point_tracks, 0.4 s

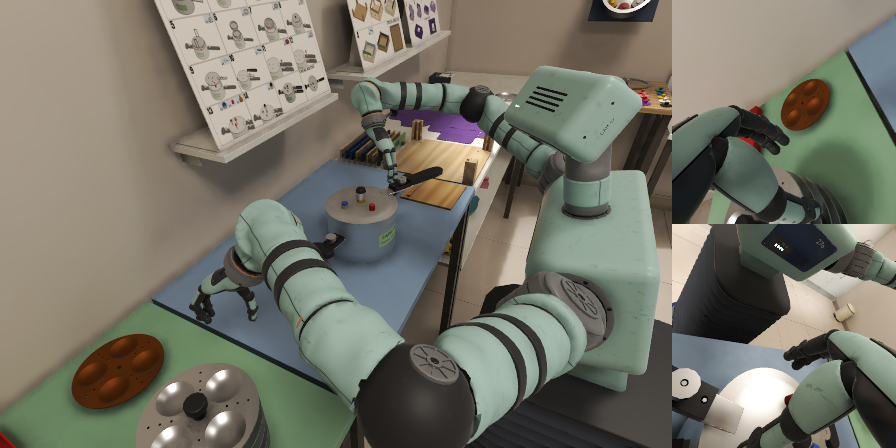R 133 -144 1036, 6 83 56, 28 52 -80, 81, tips 13 -10 103, 18 89 104, 3 89 105. L -173 149 633, 5 83 56, 99 1 -11, 59, tips 12 -4 104, 18 -75 105, 3 -76 105. Base. Camera 685, -5 -83 -56
0: (385.2, 125.9, 0.969)
1: (377.4, 161.9, 1.076)
2: (392.0, 177.2, 0.995)
3: (0.013, -0.010, 0.103)
4: (0.018, 0.089, 0.104)
5: (0.003, 0.089, 0.105)
10: (212.6, 256.7, 0.566)
11: (253.0, 314.4, 0.629)
12: (206.4, 312.8, 0.637)
13: (0.012, -0.004, 0.104)
14: (0.018, -0.075, 0.105)
15: (0.003, -0.076, 0.105)
base: (0.000, 0.000, 0.000)

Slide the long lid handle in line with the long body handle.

0: (388.5, 125.1, 0.974)
1: (378.8, 163.5, 1.069)
2: (396.9, 173.3, 1.013)
3: (0.013, 0.004, 0.105)
4: (0.018, 0.073, 0.105)
5: (0.003, 0.074, 0.105)
10: (212.8, 256.7, 0.566)
11: (253.1, 314.5, 0.628)
12: (206.4, 312.8, 0.637)
13: (0.012, -0.003, 0.104)
14: (0.018, -0.076, 0.105)
